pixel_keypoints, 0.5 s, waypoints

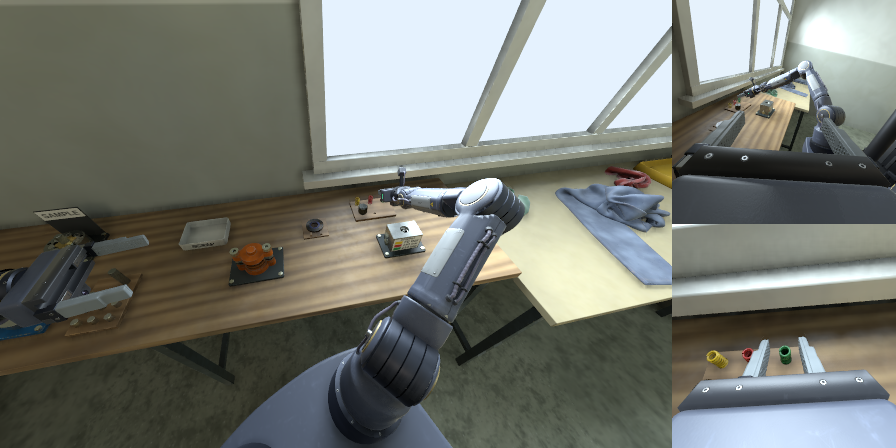R 215 -139 967, -17 -23 96, 98 -15 14, 41. L -340 67 370, 92 -23 32, 39 57 -72, 110. Base. Camera 675, 0 -69 -72

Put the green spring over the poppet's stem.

R558462528541458525553455524 L197593500
